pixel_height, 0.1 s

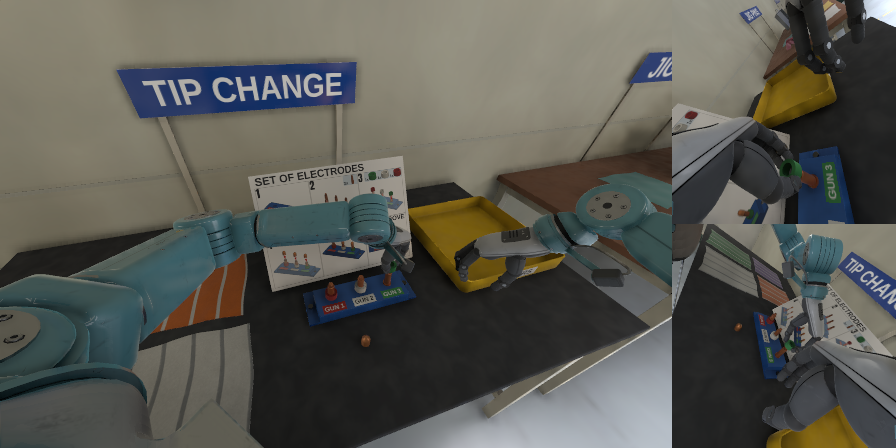R 293 395 310, 0 100 0, -88 0 47, 42, tips 15 19 125, 21 75 126, 4 76 126. L 133 440 390, -1 100 2, -66 1 -75, 21, tips 15 -28 124, 22 -65 125, 4 -64 125. Base. Head 31 39. Camera 543, 0 63 78, 100 0 0

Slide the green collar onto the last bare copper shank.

R479278148500500500501t500500500i500500500m500500500 L390265098500500500485t500484495i499510497m501505498 B500500500
